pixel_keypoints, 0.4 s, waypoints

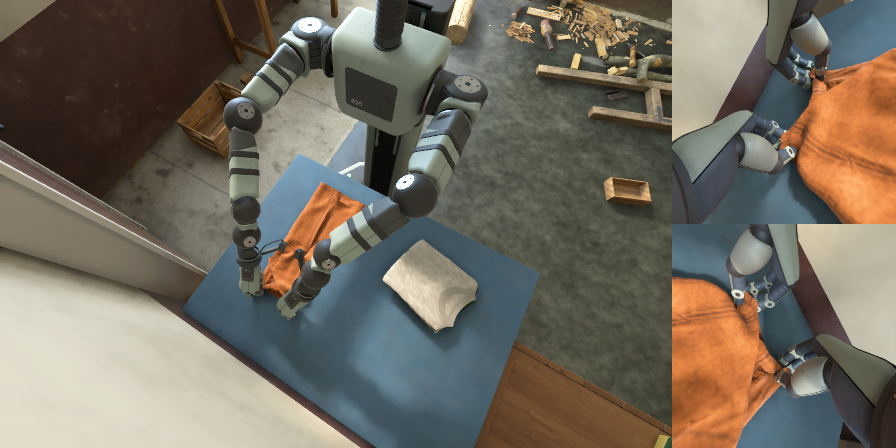R -219 180 916, 4 35 94, -15 93 -34, 0, tips 12 41 101, 19 50 105, 2 50 105, -11 46 103. L -121 227 892, 7 35 93, 80 -58 16, 0, tips 14 -38 102, 18 -50 105, 4 -49 104, -10 -45 102. Base. Camera 1748, -5 -37 -93

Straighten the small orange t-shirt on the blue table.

R413571492426578494424592491t506526483i497478490m502488495r500498500 L449602490462609491456616491t504472482i498523490m500509495r500500500 B500500500
